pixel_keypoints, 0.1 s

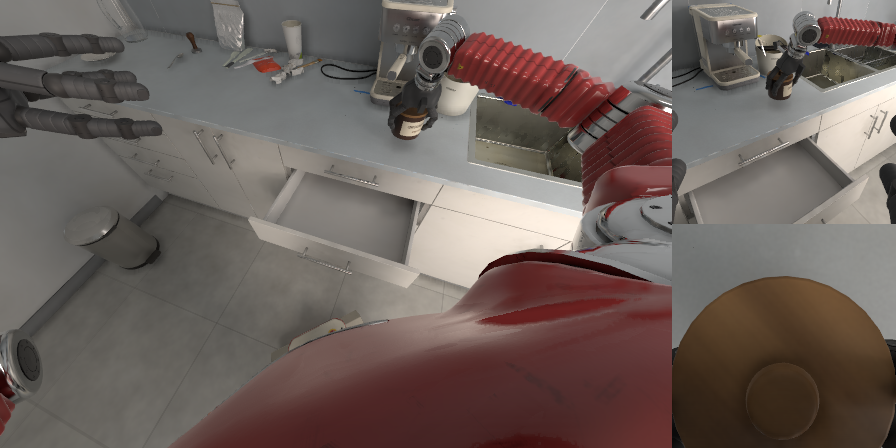R 220 -314 679, 3 18 98, 100 7 -4, 77, tips 19 -47 147, 18 46 147, -18 46 147, -18 -46 146. L -245 -165 263, 78 -33 53, 59 67 -45, 126, tips 18 74 147, 18 -74 147, -18 -74 147, -18 74 147. Camera 1379, 0 -54 -84

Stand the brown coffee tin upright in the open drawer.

R566304483541348484568350487t500514500i500478498m500477498r500522498 L131289500
